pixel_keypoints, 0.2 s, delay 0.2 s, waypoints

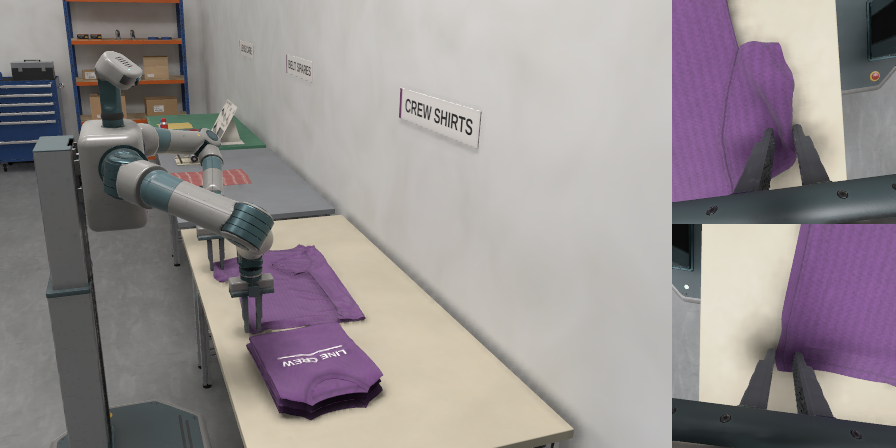R -256 317 1922, -2 94 33, 95 -9 31, 25. L -448 160 2358, -1 94 33, -95 9 -30, 27. Base. Camera 1750, 1 -94 -33

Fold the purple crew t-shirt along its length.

R416600501412654501423652500 L380517501378563502387562500 B500500500
